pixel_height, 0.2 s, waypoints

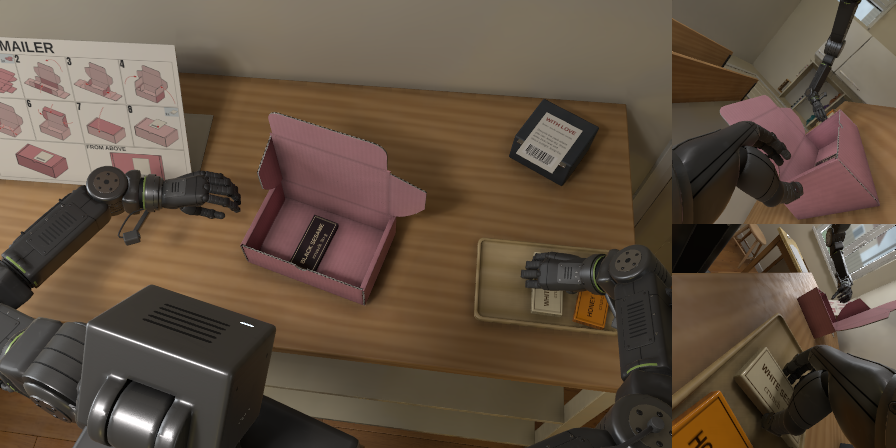R 305 1118 441, 4 95 31, -99 0 15, 47, tips 13 10 105, 17 69 106, 3 70 105, -11 66 102, -23 66 92. L -261 1028 560, 64 77 3, -77 64 -4, 30, tips 13 -18 105, 18 -60 106, 3 -61 105, -11 -61 102, -23 -63 92. Base. Camera 1140, -6 89 45, 100 6 0

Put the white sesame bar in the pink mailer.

R549278042500501500485t500521496i500488499m500492499r500497500l500500500 L226209112500500500501t500500500i500500500m500500500r500500500l500500500 B500500500
